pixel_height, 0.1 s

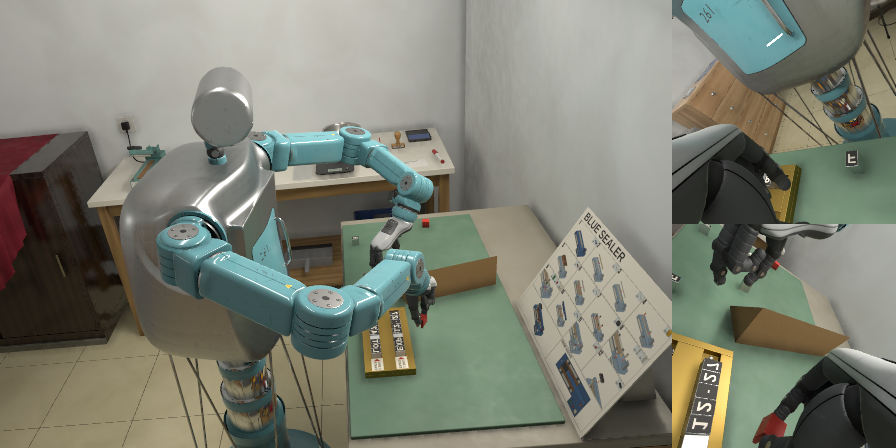R 115 824 1027, -1 100 -3, 54 3 84, 7, tips 16 31 124, 16 62 125, 6 44 66. L 50 808 1208, 0 100 -1, 75 1 66, 22, tips 15 -21 124, 15 -73 125, 7 -44 74. Base. Camera 912, -5 48 87, 100 10 0

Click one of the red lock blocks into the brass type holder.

R409305089498532503493t502517494i503484494m500500498 L392255111500466500501t500501500i501500500m500500500 B500500500
